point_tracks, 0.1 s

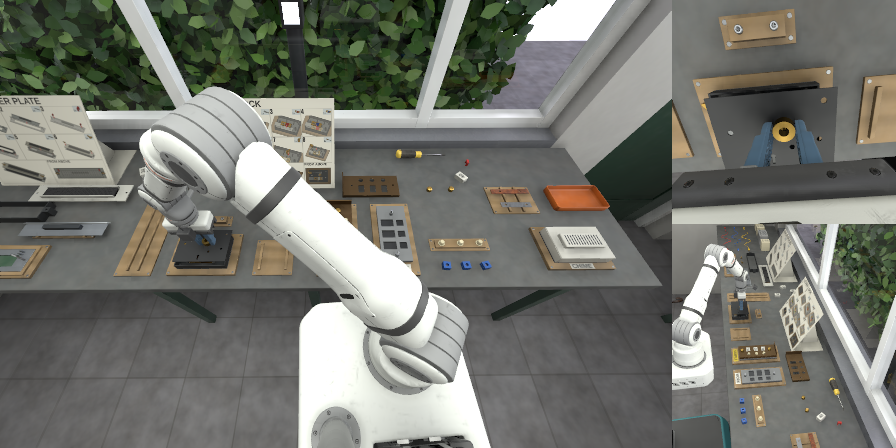R -379 48 757, 0 54 84, 100 -1 0, 26. Base. Camera 742, 0 -54 -84
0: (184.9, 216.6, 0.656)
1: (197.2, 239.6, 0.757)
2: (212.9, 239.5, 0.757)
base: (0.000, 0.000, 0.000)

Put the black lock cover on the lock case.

0: (182.5, 218.4, 0.663)
1: (198.9, 240.9, 0.765)
2: (206.1, 240.9, 0.765)
